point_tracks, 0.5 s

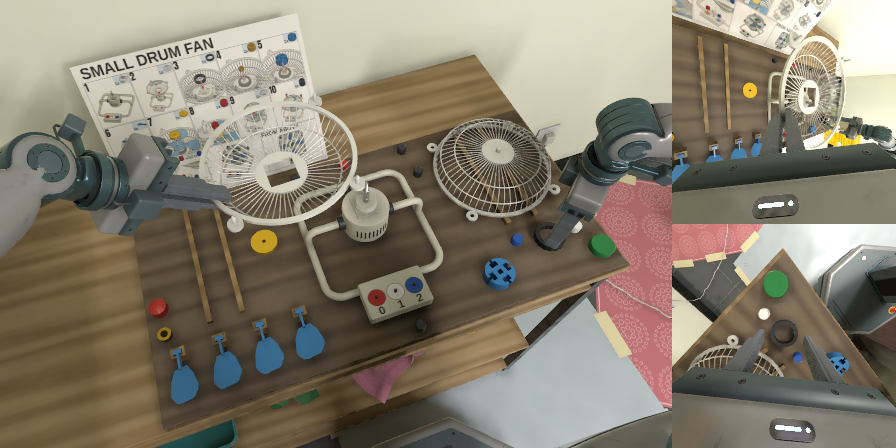R 416 1 906, 2 51 86, -51 74 -43, 72. L -174 -39 723, 56 5 83, 61 -71 -37, 6. Base. Camera 849, -2 -51 -86
0: (585.7, 186.2, 0.803)
1: (566.2, 205.5, 0.926)
2: (550.8, 242.3, 0.886)
10: (146.5, 187.2, 0.624)
11: (222.3, 190.0, 0.718)
12: (213.0, 202.9, 0.728)
base: (0.000, 0.000, 0.000)

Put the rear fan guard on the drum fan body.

0: (585.9, 186.3, 0.803)
1: (566.4, 205.6, 0.925)
2: (550.9, 242.4, 0.886)
10: (244.3, 187.6, 0.656)
11: (305.0, 190.2, 0.749)
12: (297.8, 199.8, 0.757)
